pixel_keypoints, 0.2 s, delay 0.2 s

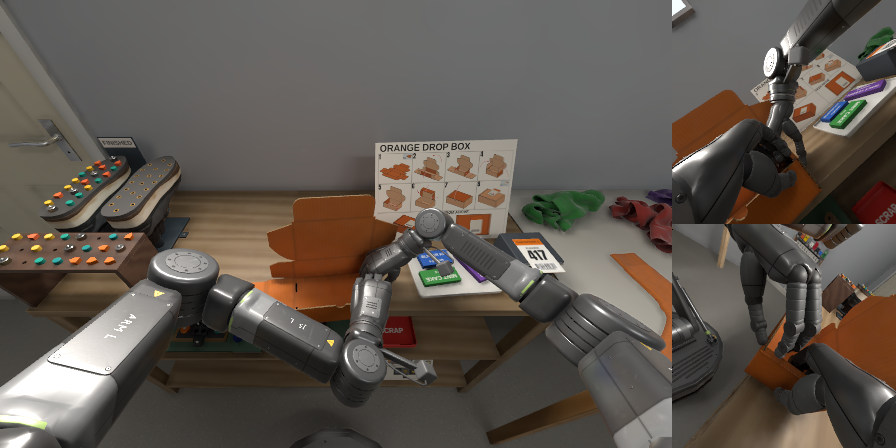R 108 167 670, -6 76 65, -98 7 -17, 4, tips 15 40 124, 22 59 125, 4 59 124, -13 59 120, -28 59 109. L 99 170 591, 15 24 96, -22 96 -20, 21, tips 15 -29 125, 21 -64 126, 4 -64 125, -13 -64 122, -28 -66 110. Base. Head 0 42. Camera 1408, 0 -73 -69

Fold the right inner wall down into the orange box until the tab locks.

R548554503543600501537601503t500512496i500493498m500495498r500498499l500500500 L536620531535627526539605524t500499499i500500499r500500500l500500500 B500500500
